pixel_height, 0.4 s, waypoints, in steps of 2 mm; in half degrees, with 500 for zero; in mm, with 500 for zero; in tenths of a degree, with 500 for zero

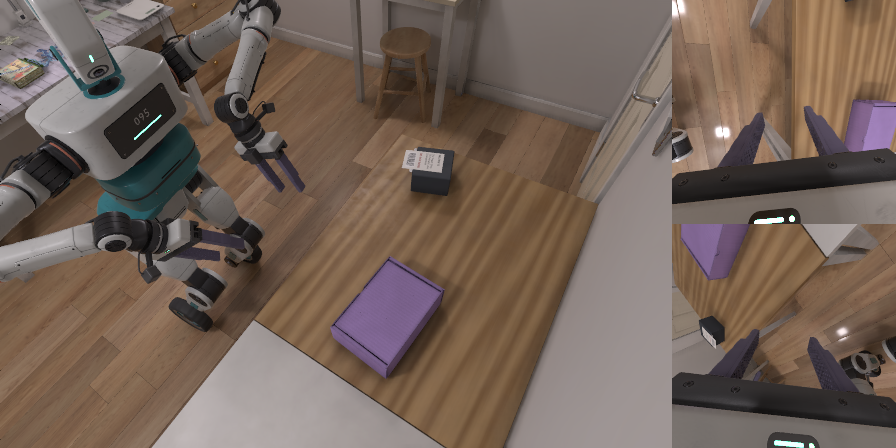R -338 778 509, 53 79 31, -83 55 2, 80. L -205 804 719, 36 92 -15, 83 -39 -40, 65. Base. Camera 1728, -8 81 59, 100 10 0

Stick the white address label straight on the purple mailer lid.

R226249475500500500500 L319166465491493478482 B500500500
